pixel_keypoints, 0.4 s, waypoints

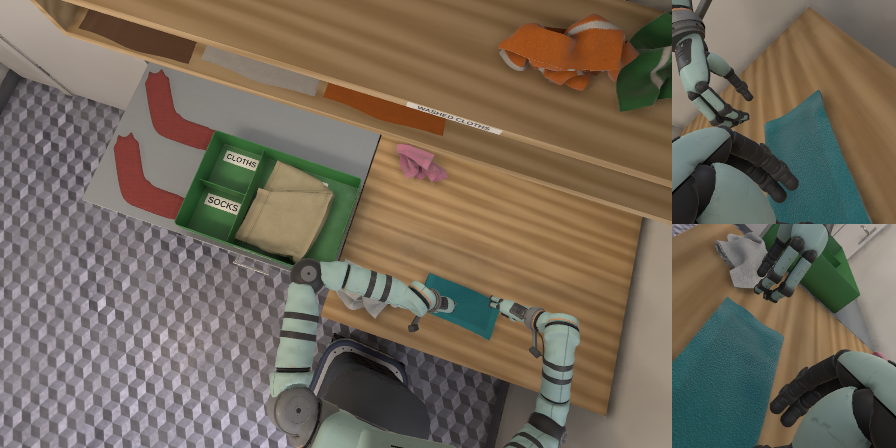R 486 255 1167, 0 20 98, -79 -61 13, 27, tips 13 20 104, 18 59 105, 4 59 105. L 305 247 1170, 0 21 98, -100 -6 1, 27, tips 13 -19 104, 18 -59 105, 3 -59 105. Base. Camera 2073, 0 -21 -98

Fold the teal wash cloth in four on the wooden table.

R645601549642610544621596544t500488500i500512500m500512500 L636639533612630532634643528t500512500i500488500m500488500 B500500500
